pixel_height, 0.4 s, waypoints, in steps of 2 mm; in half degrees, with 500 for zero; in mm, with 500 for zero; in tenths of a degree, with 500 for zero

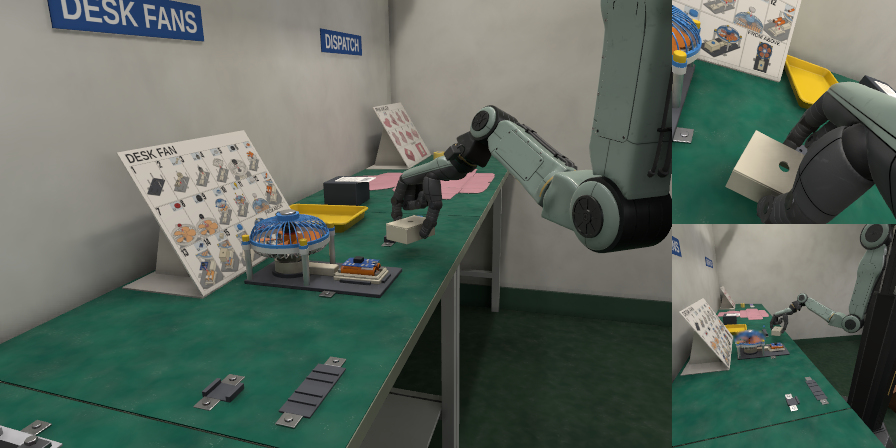R 144 292 1081, -25 97 -1, -64 -16 75, 35, tips 19 19 149, 19 91 150, 8 54 76, -14 51 67. Base. Camera 1156, -1 25 97, 100 6 0

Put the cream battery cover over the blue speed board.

R389226440500556500485t501515498i502485498m500500500r500500500 B500500500
